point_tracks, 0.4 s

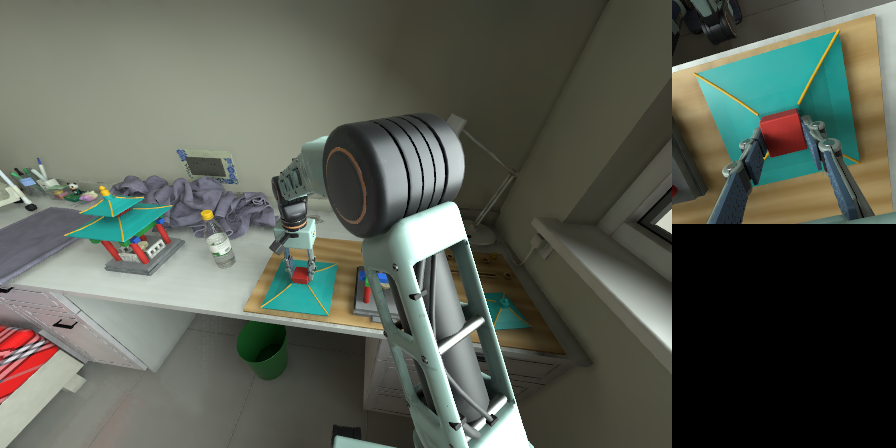R -104 146 675, 0 81 59, -99 -8 11, 45. Base. Camera 589, 0 -80 -59
0: (296.1, 241.0, 0.604)
1: (311.0, 272.5, 0.671)
2: (289.9, 270.3, 0.679)
base: (0.000, 0.000, 0.000)

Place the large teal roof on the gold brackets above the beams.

0: (298.7, 221.0, 0.563)
1: (312.6, 256.4, 0.630)
2: (293.4, 254.6, 0.637)
